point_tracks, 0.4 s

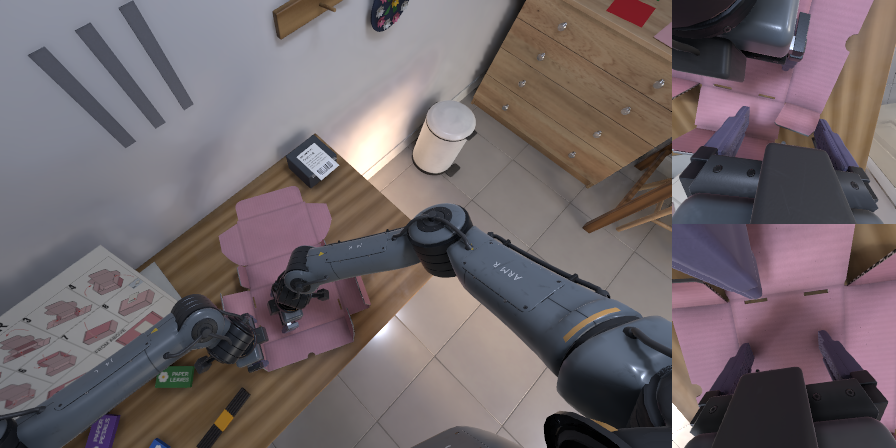R -151 241 881, -29 45 85, -37 -87 34, 93. L -198 295 790, 1 38 93, 37 86 -35, 94. Base. Camera 927, 0 -36 -93
0: (287.4, 299.4, 0.780)
1: (287.0, 330.1, 0.862)
2: (274.3, 290.7, 0.900)
10: (241.7, 340.1, 0.679)
11: (261.6, 365.3, 0.769)
12: (248.9, 319.6, 0.810)
base: (0.000, 0.000, 0.000)

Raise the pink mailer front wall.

0: (290.9, 296.7, 0.753)
1: (288.0, 321.4, 0.842)
2: (279.4, 295.1, 0.867)
10: (236.8, 318.8, 0.695)
11: (256.8, 345.0, 0.788)
12: (244.2, 301.2, 0.826)
